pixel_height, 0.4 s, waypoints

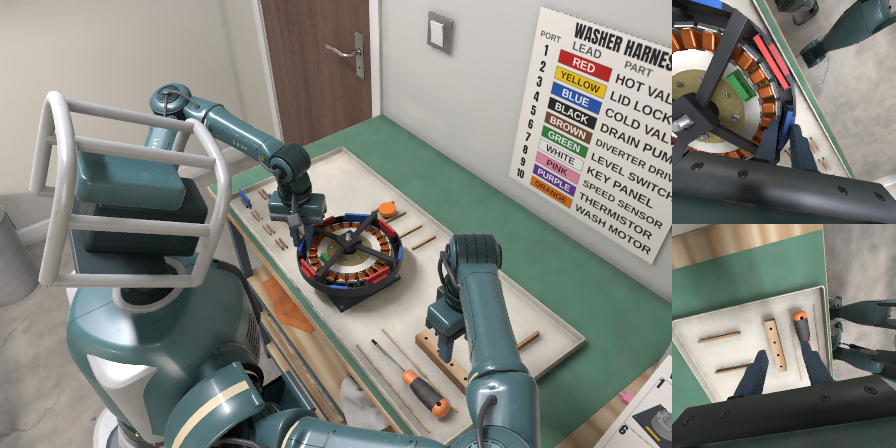R 146 721 487, -1 100 1, -83 0 -56, 46. L -129 782 813, 0 100 0, -98 0 19, 18. Base. Camera 878, -5 67 74, 100 7 0

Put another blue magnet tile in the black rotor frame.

L296221130500490500508 B500500500
